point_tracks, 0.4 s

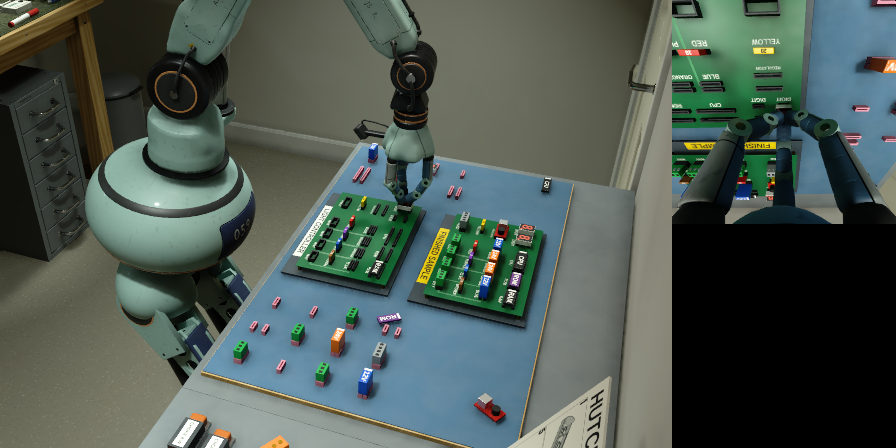R 128 -55 1430, -1 82 57, 77 -35 53, 0, tips 0 -8 147, 7 4 147, -7 4 147. Base. Camera 1684, 1 -83 -56
0: (408.1, 136.3, 1.362)
1: (400.0, 195.4, 1.424)
2: (407.8, 191.8, 1.435)
3: (0.000, -0.008, 0.147)
4: (0.007, 0.004, 0.147)
5: (-0.007, 0.004, 0.147)
base: (0.000, 0.000, 0.000)

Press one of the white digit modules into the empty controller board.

0: (407.1, 146.5, 1.373)
1: (399.0, 204.6, 1.436)
2: (406.8, 201.0, 1.446)
3: (0.000, -0.001, 0.144)
4: (-0.002, -0.001, 0.143)
5: (0.002, -0.001, 0.143)
